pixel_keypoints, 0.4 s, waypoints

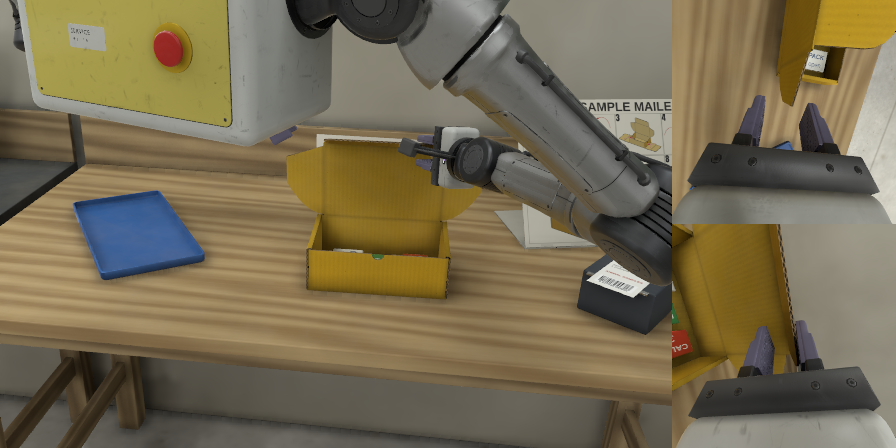R 159 -124 1192, -42 -22 88, 4 -97 -22, 30. L -97 -169 1280, 48 84 26, -10 35 -93, 45. Base. Camera 608, 2 -91 -41

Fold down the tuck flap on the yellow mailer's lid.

R664327493617390480618337504 L413273500 B500500500
